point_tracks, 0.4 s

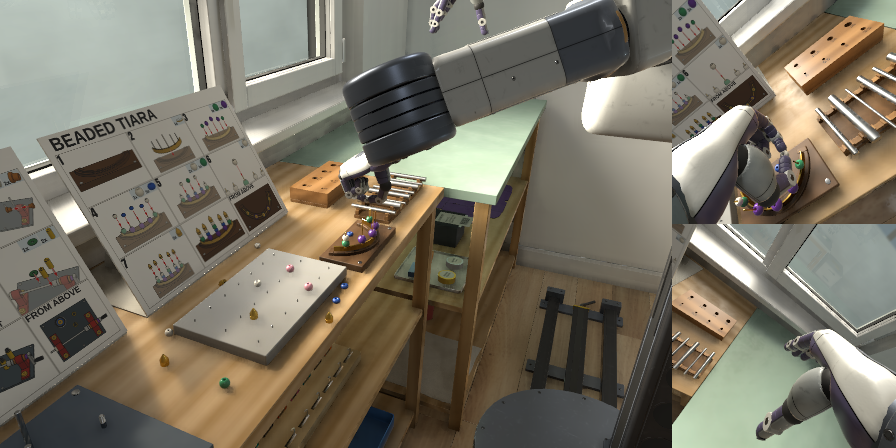R 280 -447 1183, 1 90 44, -89 -19 41, 96, tips 15 -12 123, 21 106 124, 4 106 125, -13 107 122, -28 104 102. L 59 -38 1004, 6 85 52, 85 23 -48, 0, tips 18 -35 106, 19 -56 108, 6 -45 63, -10 -43 56, -22 -41 51. Base. Camera 475, -1 -90 -44
0: (463.0, -30.8, 1.131)
1: (483.3, 28.6, 1.160)
2: (433.1, 26.7, 1.207)
3: (0.015, -0.012, 0.123)
4: (0.021, 0.106, 0.124)
5: (0.004, 0.106, 0.125)
6: (-0.013, 0.107, 0.122)
7: (-0.028, 0.104, 0.102)
10: (362.9, 145.7, 0.941)
11: (369.7, 204.3, 0.999)
12: (360.7, 202.2, 1.009)
13: (0.018, -0.035, 0.106)
14: (0.019, -0.056, 0.108)
15: (0.006, -0.045, 0.063)
16: (-0.010, -0.043, 0.056)
17: (-0.022, -0.041, 0.051)
base: (0.000, 0.000, 0.000)

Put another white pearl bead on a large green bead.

0: (463.0, -30.8, 1.130)
1: (483.3, 28.6, 1.159)
2: (433.1, 26.7, 1.207)
10: (365.8, 149.3, 0.944)
11: (372.5, 207.7, 1.001)
12: (363.5, 205.6, 1.010)
13: (0.018, -0.041, 0.104)
14: (0.020, -0.050, 0.104)
15: (0.006, -0.044, 0.063)
16: (-0.011, -0.043, 0.055)
17: (-0.021, -0.041, 0.051)
